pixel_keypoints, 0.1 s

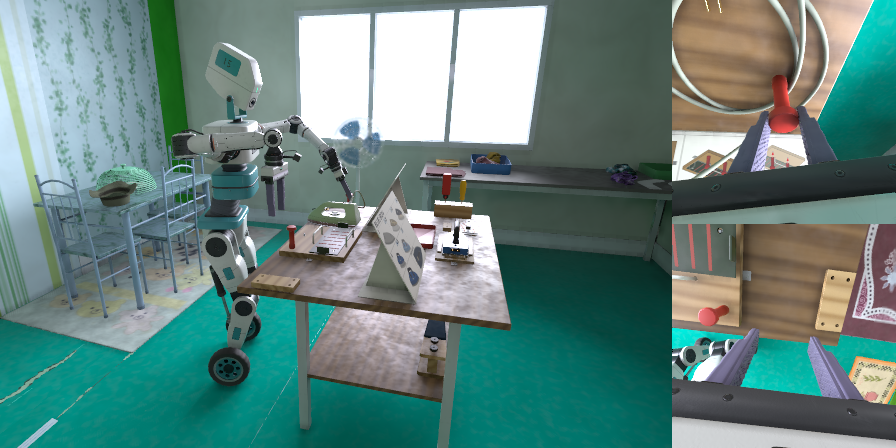R -216 -52 1535, 0 95 32, -30 31 -90, 70. L 79 -154 2322, 44 85 30, -1 -33 94, 38. Base. Camera 679, 0 -95 -32

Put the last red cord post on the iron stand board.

R439429500 L504428500513456492513457508 B500500500
